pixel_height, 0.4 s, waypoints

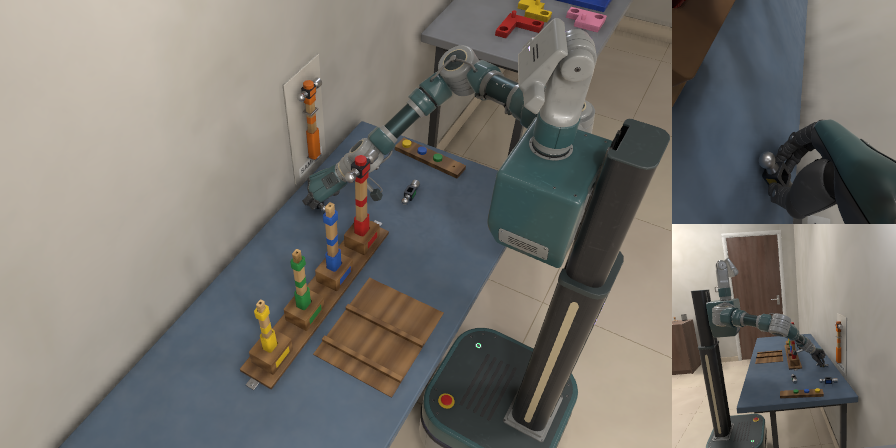R -104 1286 1243, -29 86 42, -83 -1 -56, 18, tips 16 30 124, 24 63 125, 6 62 125, -10 41 57, -21 41 52. Base. Camera 1304, -3 74 67, 100 4 0

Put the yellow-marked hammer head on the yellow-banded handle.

R317200020500500500485t501520493i499490497m499489495r499501499l500500500 B500500500
